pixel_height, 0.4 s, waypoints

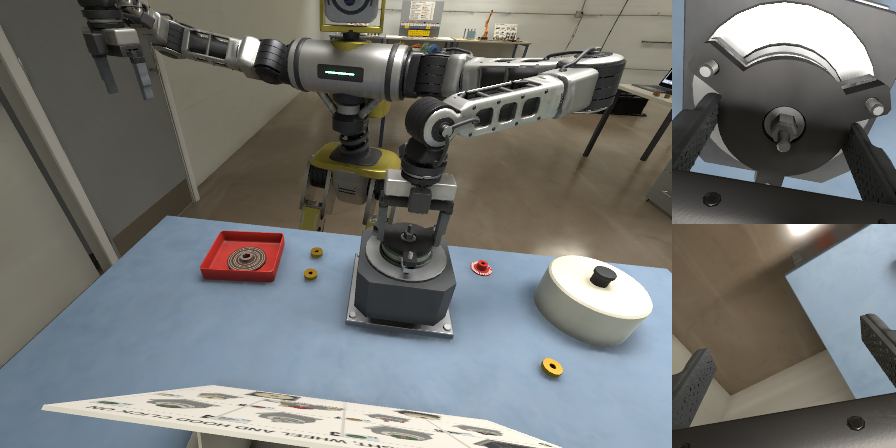R -466 167 749, 0 100 0, 90 0 -44, 110. L 143 343 456, 0 100 0, 99 0 -14, 91. Base. Camera 498, 1 57 82, 100 -2 0

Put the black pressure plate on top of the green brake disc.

R129090332499500500500 L408236153500500500519 B500500500
